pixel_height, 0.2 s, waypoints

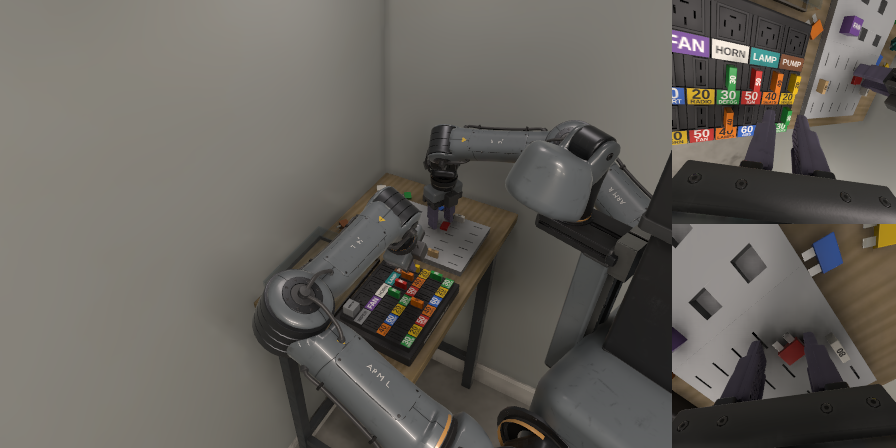R 230 906 1083, 1 100 2, 88 -2 48, 43. L 119 803 823, 25 87 42, 47 -49 74, 22. Base. Camera 948, -4 64 77, 100 7 0

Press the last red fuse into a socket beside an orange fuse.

R439219040498455500500 L422249161526498483500 B500500500
